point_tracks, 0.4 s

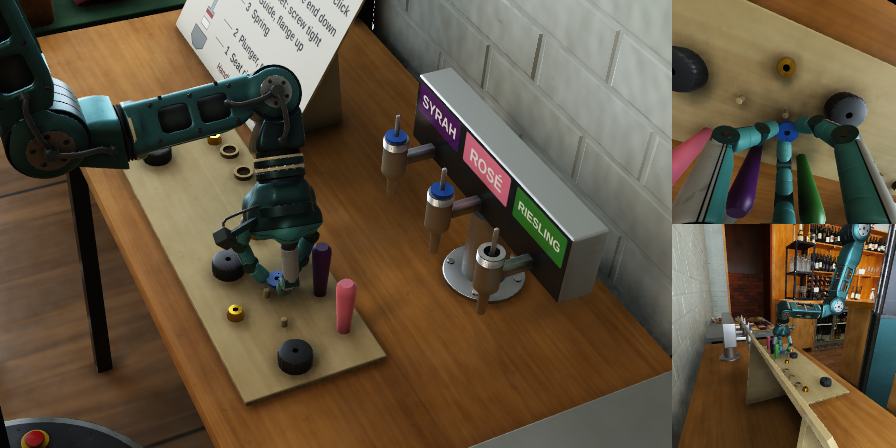R -70 67 1405, -5 75 66, -26 -65 72, 20, tips 0 -16 151, 20 12 152, -14 8 151. Base. Camera 1010, 4 -75 -66
0: (281.0, 203.6, 1.326)
1: (283.3, 286.5, 1.390)
2: (276.1, 264.9, 1.419)
3: (0.000, -0.016, 0.151)
4: (0.020, 0.012, 0.152)
5: (-0.014, 0.008, 0.151)
base: (0.000, 0.000, 0.000)

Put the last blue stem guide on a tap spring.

0: (299.2, 148.6, 1.262)
1: (300.7, 234.0, 1.332)
2: (293.3, 220.7, 1.350)
3: (0.000, -0.008, 0.147)
4: (0.005, 0.003, 0.146)
5: (-0.004, 0.002, 0.146)
base: (0.000, 0.000, 0.001)
